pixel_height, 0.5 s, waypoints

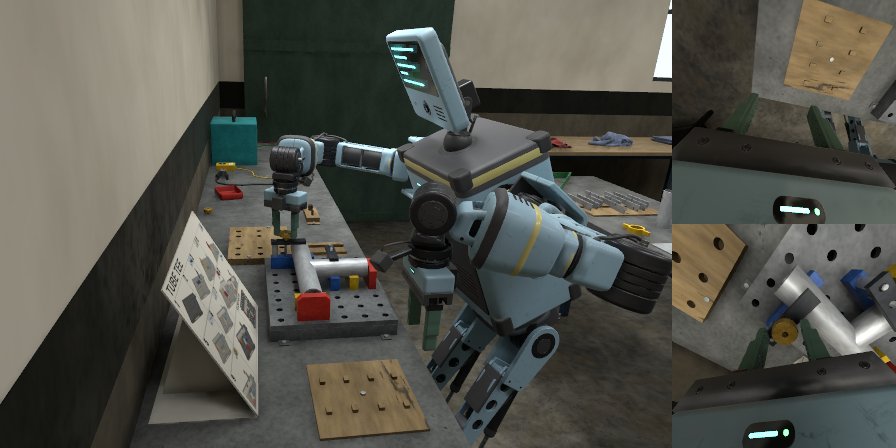R -124 501 1363, 0 100 0, 90 0 -43, 45. L 155 434 743, 0 100 0, -16 0 99, 69. Base. Camera 649, 1 33 95, 100 -4 0

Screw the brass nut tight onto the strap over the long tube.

R285231149500599500483 L420328215 B500500500
